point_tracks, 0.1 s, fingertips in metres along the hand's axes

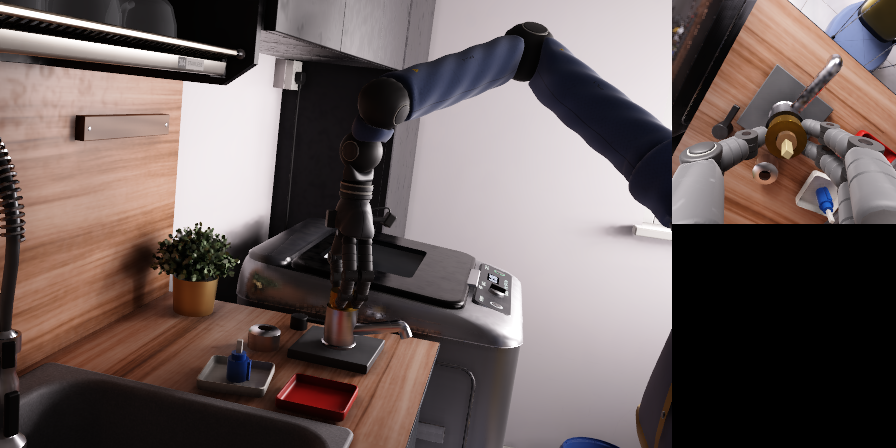R 14 126 1310, -12 98 18, 30 20 -93, 40, tips 0 -31 176, 15 31 178, -15 31 178. Camera 490, 11 -98 -19
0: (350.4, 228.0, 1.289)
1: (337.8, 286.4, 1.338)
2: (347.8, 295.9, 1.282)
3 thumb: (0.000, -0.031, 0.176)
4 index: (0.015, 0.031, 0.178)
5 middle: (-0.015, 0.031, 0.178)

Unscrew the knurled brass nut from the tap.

0: (349.8, 227.3, 1.287)
1: (334.1, 287.1, 1.325)
2: (350.5, 293.8, 1.293)
3 thumb: (0.000, 0.001, 0.162)
4 index: (0.015, 0.004, 0.169)
5 middle: (-0.015, 0.006, 0.169)
